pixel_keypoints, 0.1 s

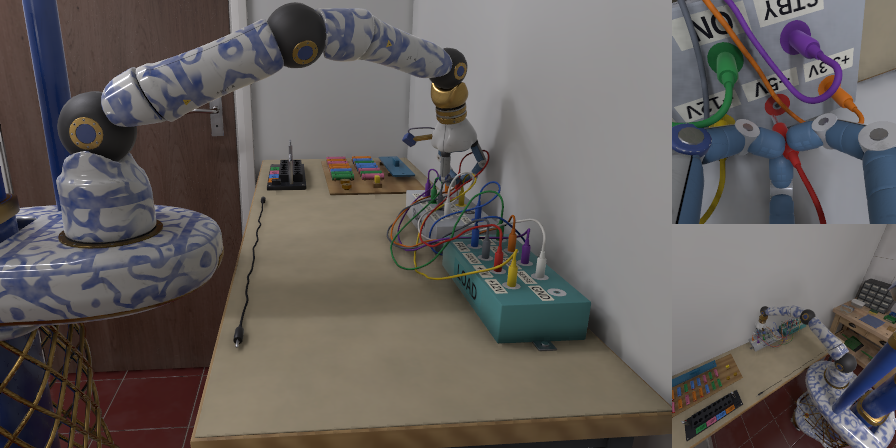R 262 -90 1148, 21 81 55, 59 -55 59, 6, tips 0 -8 130, 11 4 133, -12 5 133. Base. Camera 1215, 0 -95 -31

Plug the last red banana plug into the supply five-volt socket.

R615365502617443504622435500t500502499i491497494m510497494 B500500500
